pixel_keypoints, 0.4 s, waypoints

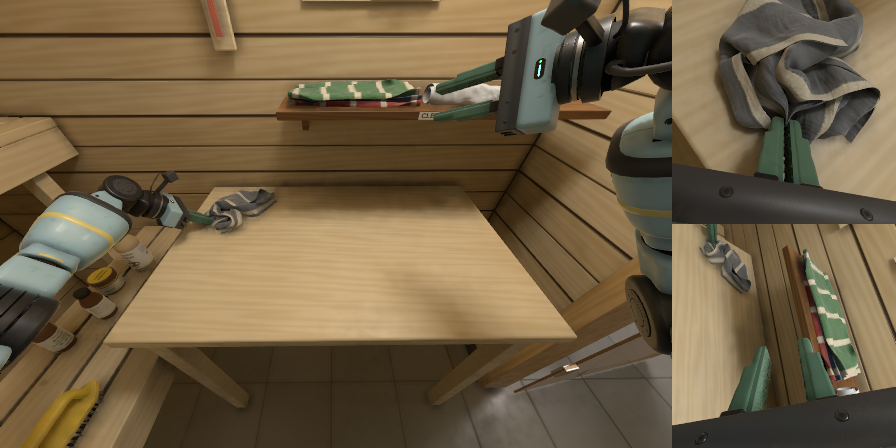R 159 -176 324, -64 -14 76, 1 -98 -18, 28. L -392 -12 681, 50 25 83, 67 50 -55, 4. Base. Head 0 42. Camera 1263, 0 -74 -67

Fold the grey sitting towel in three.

R722271504 L327476506374498502370491509 B500500500 E499500
